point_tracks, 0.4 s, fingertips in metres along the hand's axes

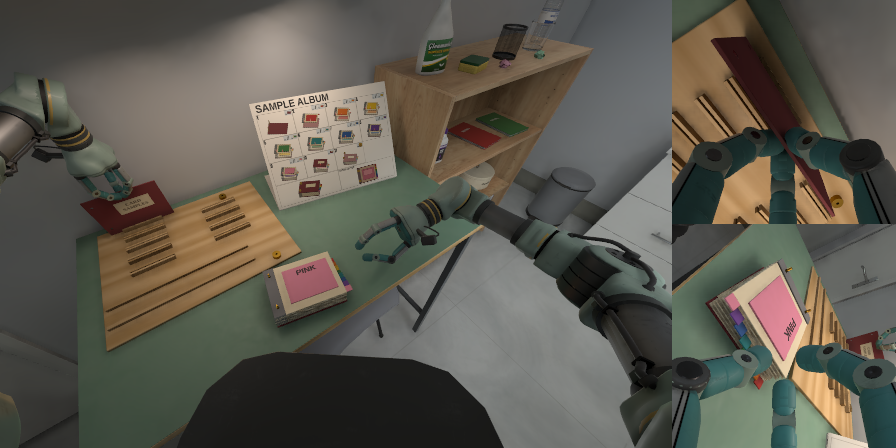R 62 55 592, -88 48 0, -48 -87 10, 21, tips 0 -18 146, 16 10 147, -16 9 147. L -540 -78 658, -8 59 81, -56 -69 45, 0, tips 0 9 147, 6 -4 146, -6 -4 146. Base. Camera 560, 0 -68 -73
0: (409.7, 221.7, 0.592)
1: (367.3, 255.6, 0.590)
2: (358.3, 239.4, 0.594)
3 thumb: (0.000, -0.018, 0.146)
4 index: (0.016, 0.010, 0.147)
5 middle: (-0.016, 0.009, 0.147)
10: (85.6, 153.1, 0.561)
11: (117.5, 189.1, 0.662)
12: (119.0, 194.2, 0.653)
13 thumb: (0.000, 0.009, 0.147)
14 index: (0.006, -0.004, 0.146)
15 middle: (-0.006, -0.004, 0.146)
base: (0.000, 0.000, 0.000)

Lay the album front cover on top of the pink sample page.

0: (409.0, 221.3, 0.591)
1: (366.2, 254.9, 0.589)
2: (357.4, 238.8, 0.592)
5 middle: (-0.016, 0.009, 0.146)
10: (66.7, 136.9, 0.499)
11: (102.0, 171.9, 0.607)
12: (105.3, 180.8, 0.598)
13 thumb: (0.000, -0.008, 0.137)
14 index: (-0.010, 0.009, 0.134)
15 middle: (0.010, 0.010, 0.133)
